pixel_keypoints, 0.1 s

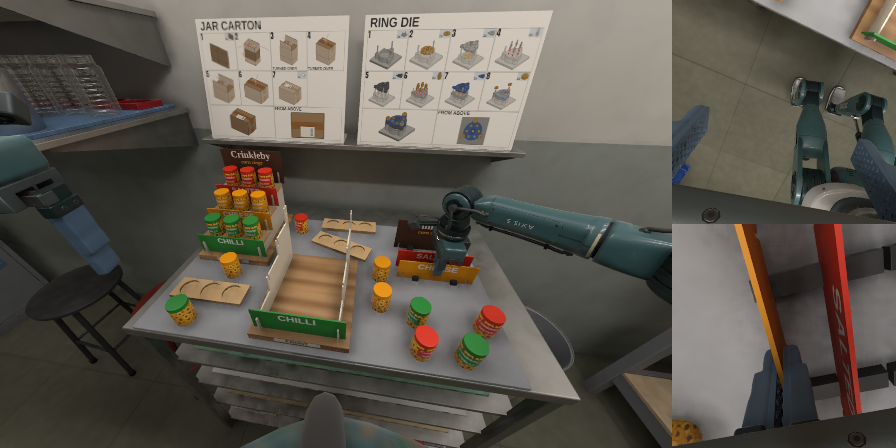R 270 123 598, 1 81 58, 15 -58 80, 2. L -304 39 234, 0 81 59, 100 -3 3, 110. Base. Head -2 36. Camera 500, 0 -81 -59

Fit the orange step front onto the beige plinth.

R613509489601566495599561485 B500500500
